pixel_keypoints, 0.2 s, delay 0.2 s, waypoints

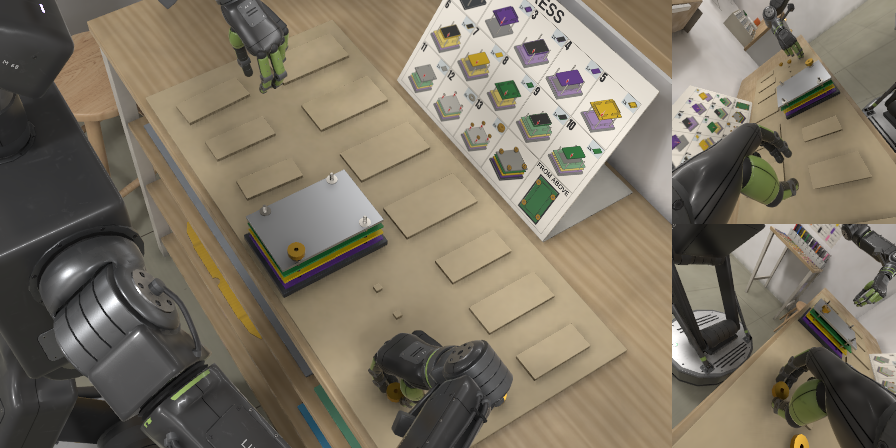R 87 236 1262, 0 58 82, -67 -61 43, 17, tips 16 32 124, 23 65 125, 6 64 124, -10 40 62, -21 39 56. L -129 -244 1481, 1 58 81, -72 -56 41, 30, tips 15 -25 125, 24 -69 126, 6 -70 126, -10 -40 66, -21 -39 60. Base. Camera 1191, 0 -58 -81

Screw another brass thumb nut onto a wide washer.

R567643450567717457554700452t504533485i497481493m499483493r500500496l500501497 L415196500412269499431289501t500499499i500500500m500500500l500500500 B500500500
